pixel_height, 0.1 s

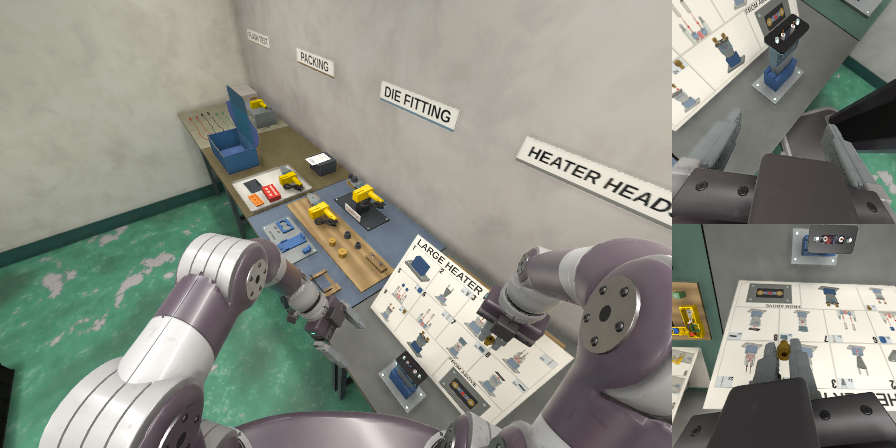R 317 556 251, 1 100 1, -73 0 68, 16. L 36 677 292, 63 72 -30, -43 0 -90, 94. Base. Camera 828, 0 69 73, 100 0 0

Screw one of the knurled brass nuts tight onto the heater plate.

R466347247499487502484 L350342151500500500500 B500500500
